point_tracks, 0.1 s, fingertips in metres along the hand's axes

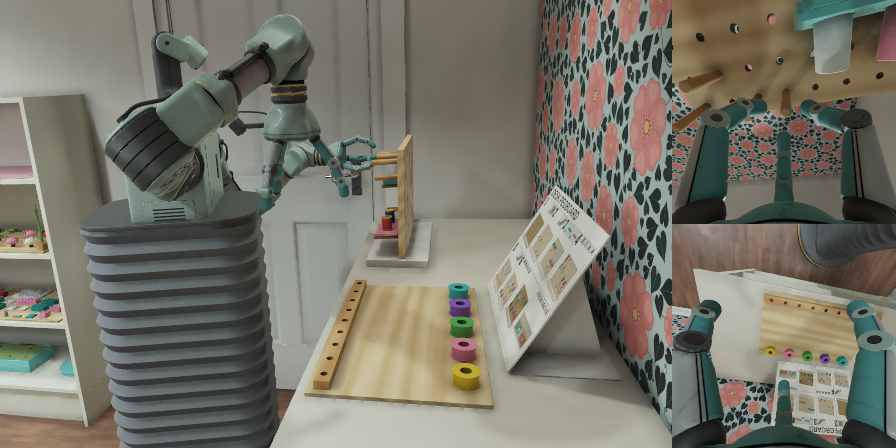R -69 -55 894, 5 96 27, 50 -25 83, 142, tips 0 -82 147, 71 41 147, -71 41 147. L 114 -217 1650, 97 0 -23, 23 6 97, 44, tips 0 30 147, 26 -15 147, -26 -15 147. Base. Camera 530, -5 -96 -26
0: (289.8, 119.7, 0.862)
1: (265.6, 201.2, 0.827)
2: (319.7, 182.1, 0.960)
3 thumb: (0.000, -0.082, 0.147)
4 index: (0.071, 0.041, 0.147)
5 middle: (-0.071, 0.041, 0.147)
10: (334.1, 155.4, 1.677)
11: (372.6, 156.1, 1.681)
12: (369.3, 152.3, 1.619)
13 thumb: (0.000, 0.030, 0.147)
14 index: (0.026, -0.015, 0.147)
15 middle: (-0.026, -0.015, 0.147)
base: (0.000, 0.000, 0.000)

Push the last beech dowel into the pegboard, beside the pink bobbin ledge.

0: (289.9, 119.7, 0.862)
1: (265.7, 201.1, 0.826)
2: (319.8, 182.0, 0.960)
10: (335.0, 157.1, 1.676)
11: (373.5, 156.0, 1.681)
12: (370.4, 152.5, 1.618)
